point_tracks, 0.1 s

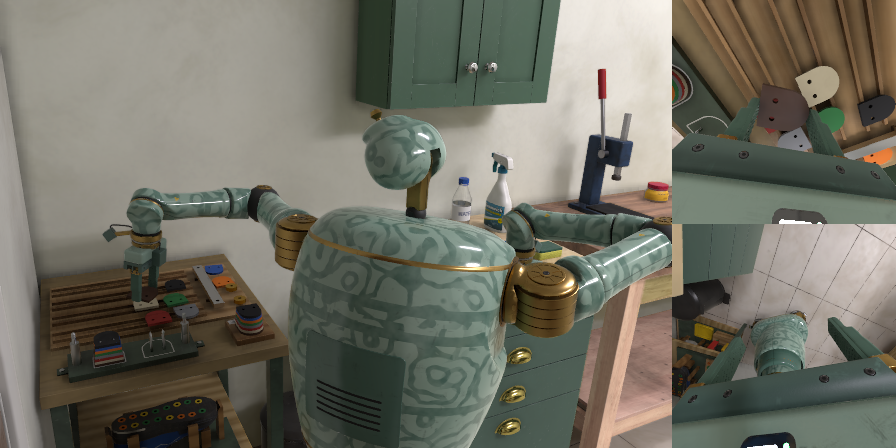R 413 195 1382, -2 94 33, 87 18 -46, 110. L -456 157 1401, -14 93 35, 24 -31 92, 62. Base. Camera 1564, 2 -94 -33
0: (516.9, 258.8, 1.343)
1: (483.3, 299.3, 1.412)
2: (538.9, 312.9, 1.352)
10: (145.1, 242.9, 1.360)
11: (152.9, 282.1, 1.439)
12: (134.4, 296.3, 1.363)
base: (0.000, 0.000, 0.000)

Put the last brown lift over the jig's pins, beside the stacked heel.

10: (146.5, 249.0, 1.313)
11: (151.7, 290.4, 1.388)
12: (142.5, 305.2, 1.314)
